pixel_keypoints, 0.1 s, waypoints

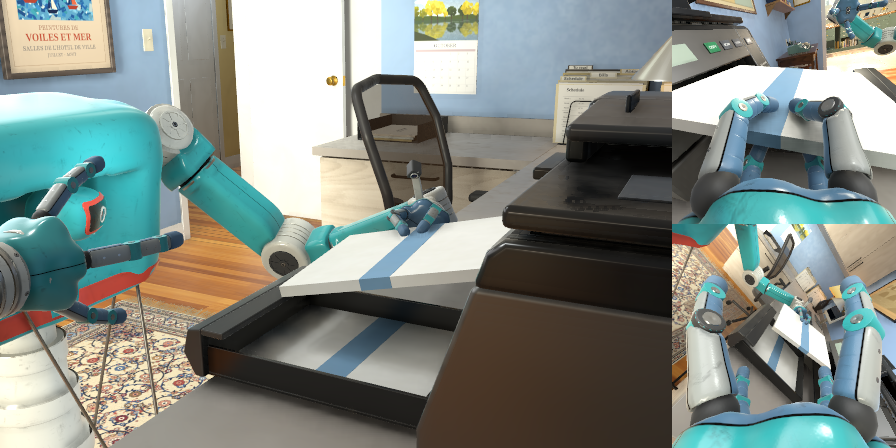R -217 17 645, 32 -19 93, 94 -3 -33, 126, tips 0 -73 123, 72 0 123, 0 72 123, -72 0 123. L 111 21 965, -25 20 -95, -82 -57 9, 17, tips 0 16 122, 17 0 123, 0 -14 122, -14 0 122. Camera 393, -2 -97 -26

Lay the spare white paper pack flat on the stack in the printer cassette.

R172573500207528500336522500 L591502469569520467582535468t500477485i465498473m499532477r531497478
